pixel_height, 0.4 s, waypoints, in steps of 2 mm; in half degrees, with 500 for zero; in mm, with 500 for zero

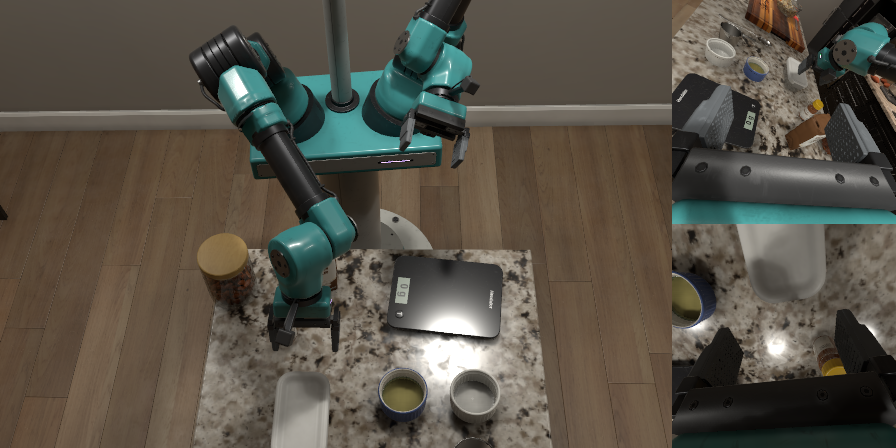R -140 1258 652, -2 94 -34, -100 -1 4, 94. L 100 1131 969, -20 16 -97, -91 -39 13, 94. Camera 2318, -6 81 58, 100 7 0

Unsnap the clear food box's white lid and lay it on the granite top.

R305348510494501500476 L431149594
